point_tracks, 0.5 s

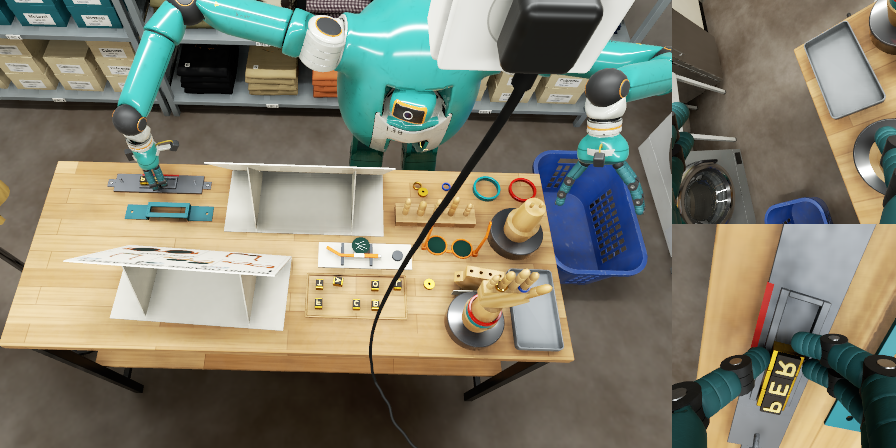R -479 -126 1345, -3 48 88, 32 84 -45, 18, tips 0 -19 146, 12 13 145, -12 20 147. L 546 -45 1033, 15 90 40, -83 -11 55, 126, tips 0 75 145, 12 -74 147, -12 -74 147. Base. Camera 2066, 1 -45 -89
0: (144.0, 149.3, 1.239)
1: (156.6, 170.7, 1.353)
2: (158.9, 182.0, 1.336)
3: (0.000, -0.019, 0.146)
4: (0.012, 0.013, 0.145)
5: (-0.012, 0.020, 0.147)
10: (601.8, 145.3, 0.985)
11: (560.1, 198.2, 1.074)
12: (638.9, 204.3, 0.993)
13: (0.000, 0.075, 0.145)
14: (0.012, -0.074, 0.147)
15: (-0.012, -0.074, 0.147)
base: (0.000, 0.000, 0.000)

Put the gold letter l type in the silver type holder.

0: (135.2, 149.0, 1.175)
1: (148.9, 170.0, 1.291)
2: (151.9, 185.0, 1.269)
3: (0.000, -0.024, 0.146)
4: (0.012, 0.022, 0.146)
5: (-0.012, 0.023, 0.147)
10: (601.9, 145.3, 0.985)
11: (560.2, 198.2, 1.074)
12: (639.0, 204.3, 0.993)
